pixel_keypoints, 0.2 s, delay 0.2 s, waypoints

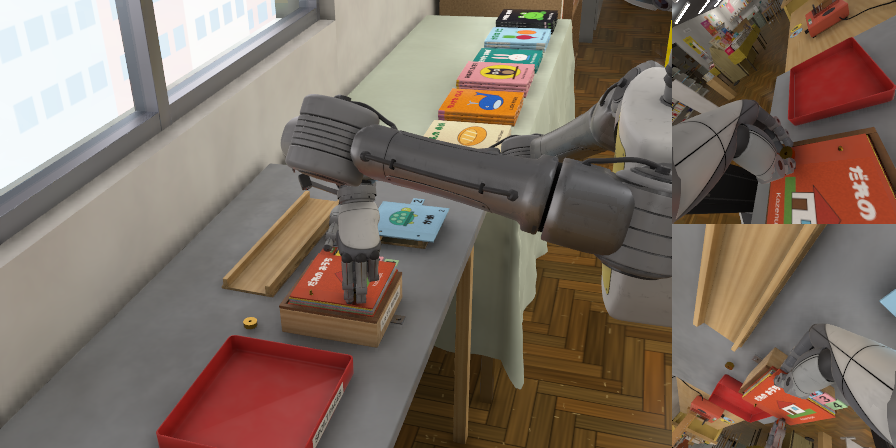R -12 47 1499, -33 50 -80, 7 86 51, 0, tips 18 46 133, 18 58 135, 7 49 68, -11 47 60. L 30 112 1333, 5 88 47, -7 -47 88, 16, tips 16 -34 134, 25 -66 135, 7 -67 135, -11 -47 60. Base. Camera 816, -5 -88 -47

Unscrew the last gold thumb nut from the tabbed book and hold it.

R513489499492529499493542499t502534482i508464478m500500500r500500500 L514505500512596492523600508t501487496i499507497m500506497r500501500 B500501500
